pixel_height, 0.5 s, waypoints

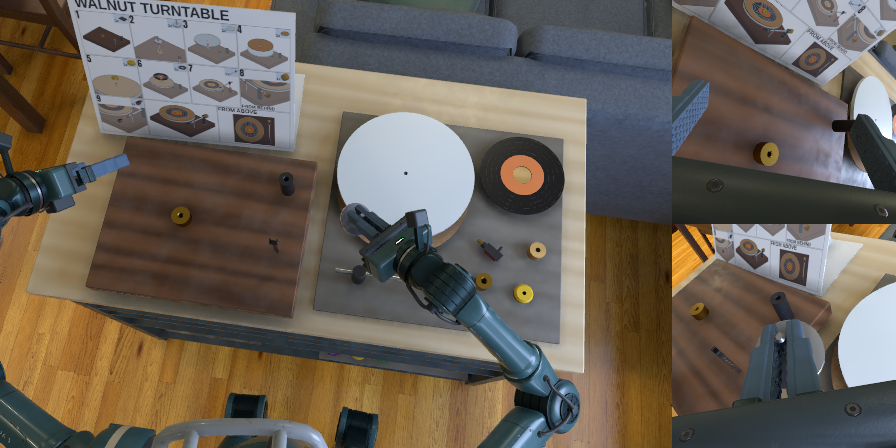R 41 918 318, -61 41 68, 77 10 63, 6. L -404 923 411, 51 61 60, 82 -57 -12, 110. Base. Camera 1137, 0 95 31, 100 0 0

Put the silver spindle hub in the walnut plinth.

R246216195491464492494 L098165214500500500500
